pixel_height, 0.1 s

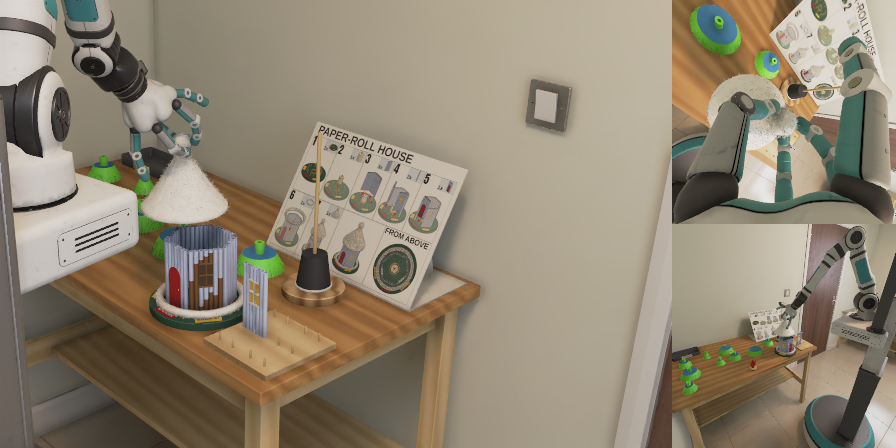R -255 513 1604, 48 75 46, 70 -1 -72, 26, tips 0 -21 146, 90 -29 145, 12 16 146, -13 17 146, -89 -29 145. Base. Camera 840, 2 38 92, 100 -5 0

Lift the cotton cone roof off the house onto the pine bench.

R159136324501492501485t500507497i499500501m496496497r504493496l500500500
